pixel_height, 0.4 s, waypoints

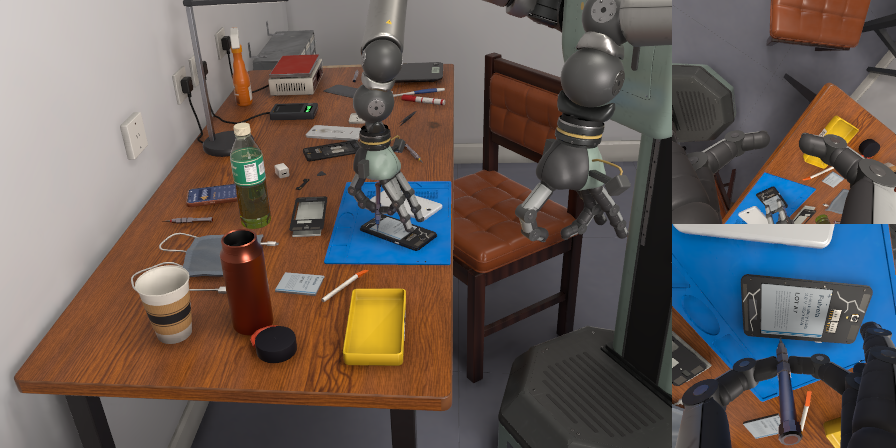R 28 709 1281, -2 100 -2, 85 0 -53, 5, tips 0 -13 129, 23 81 144, 0 10 131, -23 81 144. L 266 552 884, -17 98 -8, -91 -18 -37, 26, tips 0 23 129, 23 -102 129, 0 -21 131, -23 -102 129. Base. Camera 770, -4 49 87, 100 8 0

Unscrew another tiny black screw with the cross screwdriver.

R378212057500393499495t500521484i500501500m500467468r500501500 L552238217500500500501t500501500i500500500m500500500 B500500500
